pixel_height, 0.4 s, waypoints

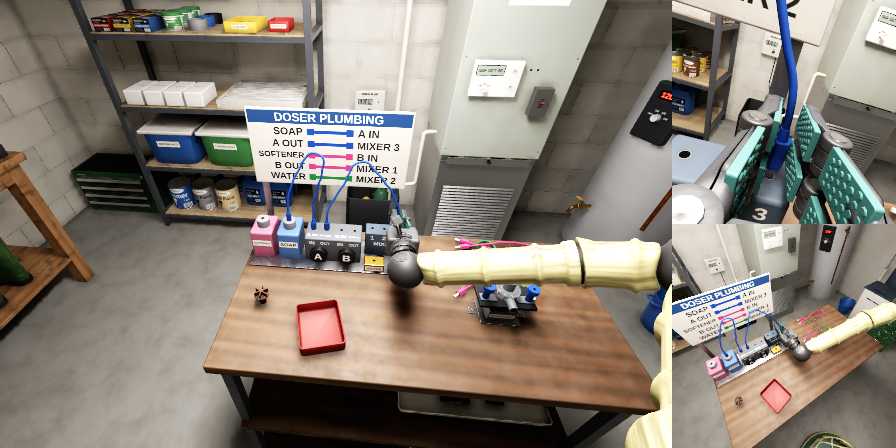R 182 589 746, 9 14 99, 100 1 -9, 15. Camera 731, 0 63 78, 100 0 0

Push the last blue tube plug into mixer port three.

R397220136500500500485
